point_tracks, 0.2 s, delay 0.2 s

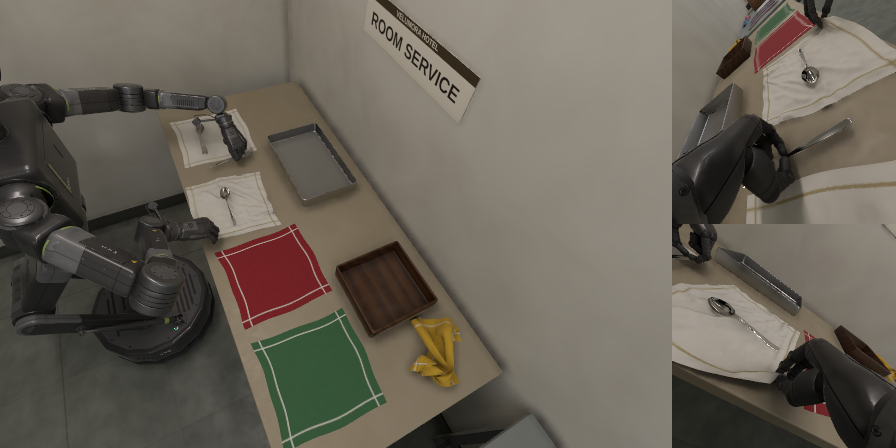R -447 37 1205, 11 39 91, 88 -46 9, 0, tips 17 49 120, 23 59 126, 3 53 124, -13 51 122, -28 53 109. L -421 -274 1427, -7 56 82, -61 -68 41, 0, tips 18 -36 106, 20 -52 107, 6 -44 64, -10 -42 57, -21 -42 52. Base. Camera 1875, 8 -56 -82
0: (191.8, 219.9, 1.096)
1: (206.0, 234.9, 1.204)
2: (211.2, 232.3, 1.206)
3: (0.017, 0.049, 0.120)
4: (0.023, 0.059, 0.126)
5: (0.003, 0.053, 0.124)
6: (-0.013, 0.051, 0.122)
7: (-0.028, 0.053, 0.109)
10: (229.3, 135.3, 1.329)
11: (233.3, 156.1, 1.432)
12: (235.6, 159.0, 1.423)
13: (0.018, -0.036, 0.106)
14: (0.020, -0.052, 0.107)
15: (0.006, -0.044, 0.064)
16: (-0.010, -0.042, 0.057)
17: (-0.021, -0.042, 0.052)
base: (0.000, 0.000, 0.000)

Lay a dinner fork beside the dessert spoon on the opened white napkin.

0: (191.8, 220.0, 1.096)
1: (206.1, 234.9, 1.204)
2: (211.3, 232.3, 1.206)
3: (0.018, 0.067, 0.110)
4: (0.020, 0.041, 0.118)
5: (0.004, 0.048, 0.121)
10: (229.0, 133.9, 1.323)
11: (233.0, 154.8, 1.426)
12: (235.4, 157.8, 1.417)
13: (0.018, -0.039, 0.104)
14: (0.020, -0.049, 0.106)
15: (0.006, -0.045, 0.064)
16: (-0.011, -0.042, 0.057)
17: (-0.021, -0.041, 0.052)
